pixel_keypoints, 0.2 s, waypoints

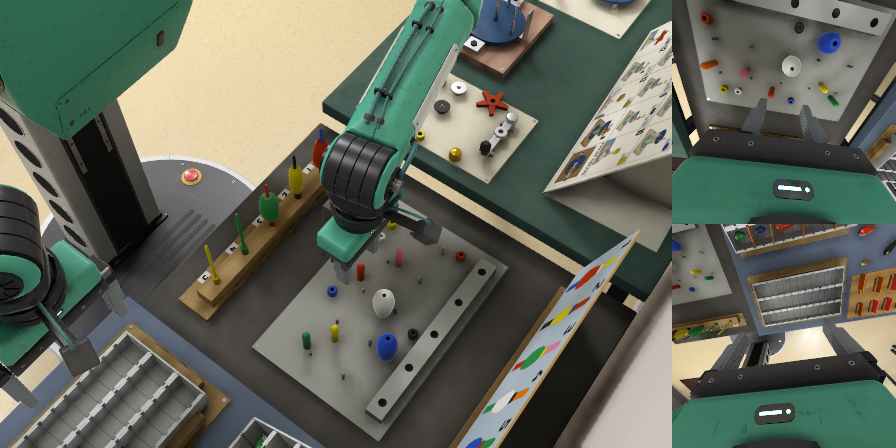R -262 124 791, 1 52 85, -61 68 -41, 110. L 29 48 1071, 1 51 86, -61 68 -40, 49. Base. Camera 1797, -2 -53 -85

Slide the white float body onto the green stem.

R198604500285614500188759500 L545515500526611499556556499 B500500500
